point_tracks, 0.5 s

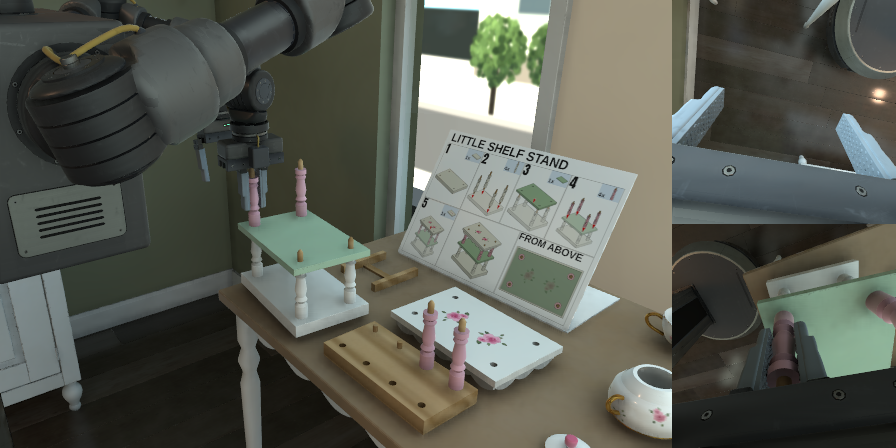R -155 -42 1090, 0 92 38, 85 -20 49, 21. L -246 -122 1346, 12 97 23, -80 23 -56, 110. Base. Camera 567, 1 -92 -38
0: (249.0, 138.0, 1.045)
1: (242.4, 202.6, 1.080)
2: (262.3, 198.7, 1.100)
10: (220.2, 118.2, 1.318)
11: (202.6, 175.6, 1.309)
12: (253.1, 165.5, 1.382)
base: (0.000, 0.000, 0.000)

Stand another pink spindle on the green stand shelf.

0: (249.5, 139.7, 1.045)
1: (238.5, 205.1, 1.077)
2: (266.8, 199.6, 1.105)
10: (220.5, 118.3, 1.319)
11: (202.9, 175.7, 1.310)
12: (253.4, 165.7, 1.383)
